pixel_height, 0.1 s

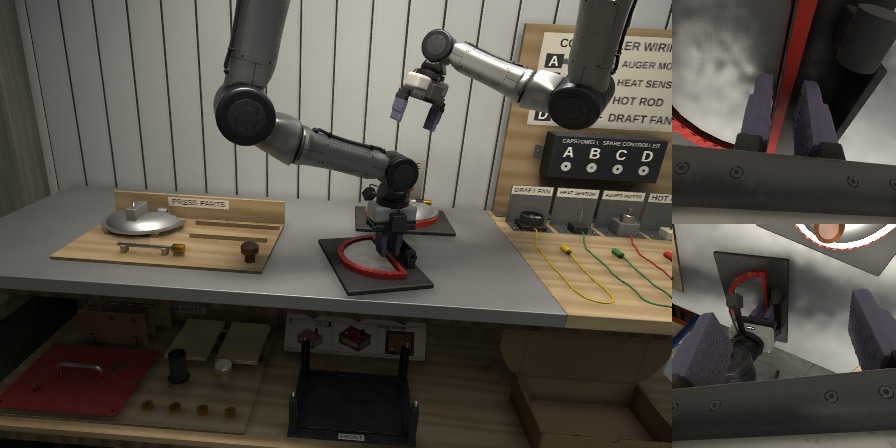R 197 145 1122, -26 96 -4, 87 26 42, 94. L 131 393 904, -1 100 1, 97 1 25, 20. Base. Camera 433, 2 35 94, 100 -5 0

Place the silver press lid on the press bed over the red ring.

L384237064500501500526 B500500500
